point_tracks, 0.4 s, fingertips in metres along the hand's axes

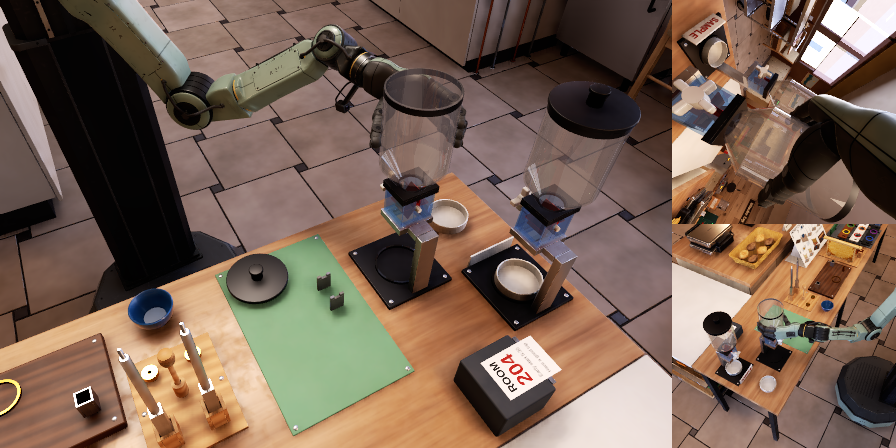R 137 -145 876, 7 81 -58, 100 -5 5, 115, tips 19 -13 147, 27 127 148, 5 125 150, -15 125 145. Camera 878, 0 -69 -73
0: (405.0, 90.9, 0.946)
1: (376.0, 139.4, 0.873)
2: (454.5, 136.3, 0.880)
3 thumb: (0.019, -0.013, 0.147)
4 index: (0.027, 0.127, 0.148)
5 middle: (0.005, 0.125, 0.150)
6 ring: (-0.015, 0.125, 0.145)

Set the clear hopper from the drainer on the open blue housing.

0: (405.1, 91.7, 0.947)
1: (376.2, 140.0, 0.874)
2: (454.5, 137.0, 0.881)
3 thumb: (0.019, -0.015, 0.147)
4 index: (0.027, 0.128, 0.148)
5 middle: (0.005, 0.127, 0.149)
6 ring: (-0.015, 0.127, 0.145)
